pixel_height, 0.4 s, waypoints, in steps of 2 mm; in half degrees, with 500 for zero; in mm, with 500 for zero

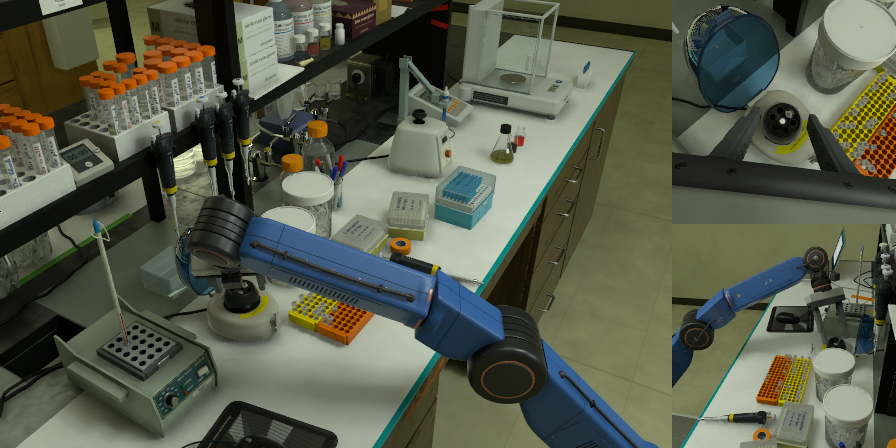R -193 764 966, -5 82 57, 100 0 9, 71. Camera 1772, -1 55 84, 100 1 0

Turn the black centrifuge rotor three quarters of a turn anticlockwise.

R240285500500500500501
